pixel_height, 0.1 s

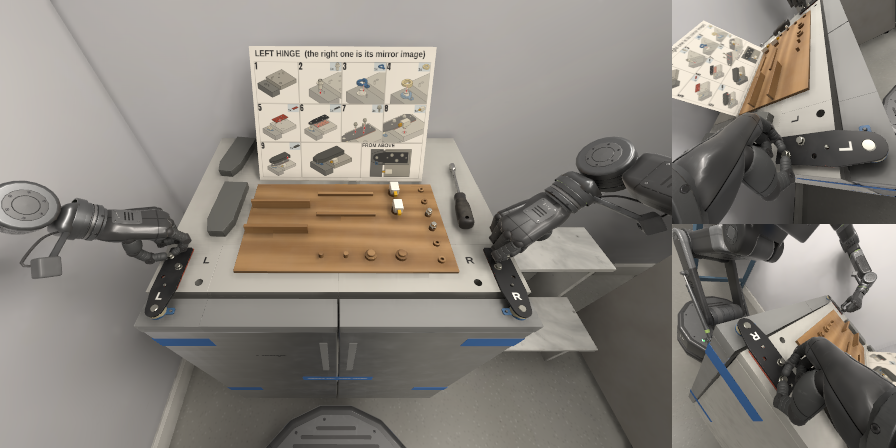R 337 460 306, -7 100 1, -92 -6 -38, 1, tips 17 34 106, 19 56 108, 6 44 63, -10 43 56, -22 42 51. L -331 460 311, 4 100 7, -88 6 -47, 1, tips 18 -34 106, 18 -56 108, 7 -45 63, -10 -43 57, -22 -42 51. Base. Head 0 43. Camera 466, 0 76 65, 100 0 0

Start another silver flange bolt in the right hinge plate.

R501256005500547500499t500509496i502489493m500500501r500500500l500500500 L173255005500551499499t501491495i501509495m500500500r500500500l500500500 B500500500
